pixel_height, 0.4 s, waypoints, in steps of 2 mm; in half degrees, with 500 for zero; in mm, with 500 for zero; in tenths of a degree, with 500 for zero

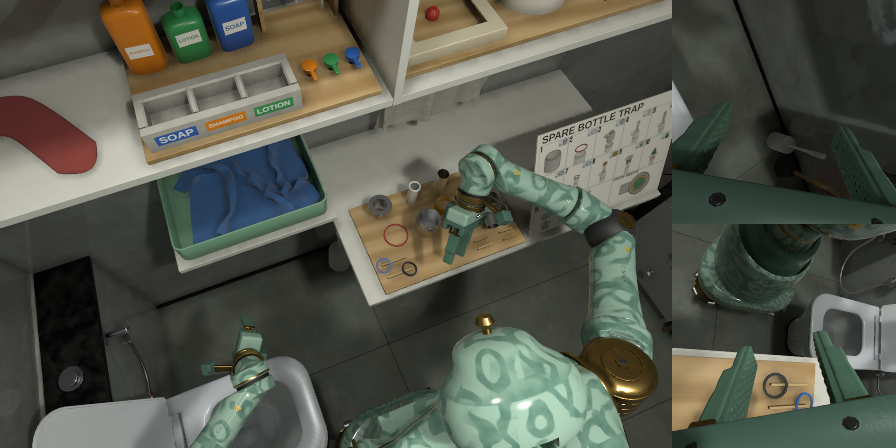R 260 926 364, -15 78 -61, -65 -54 -53, 48. L -246 1102 214, -33 75 57, 26 -51 82, 84. Base. Camera 1898, -1 90 43, 100 1 0

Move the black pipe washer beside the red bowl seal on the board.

R441256467539466503500 L273312413510544525500 B500500500
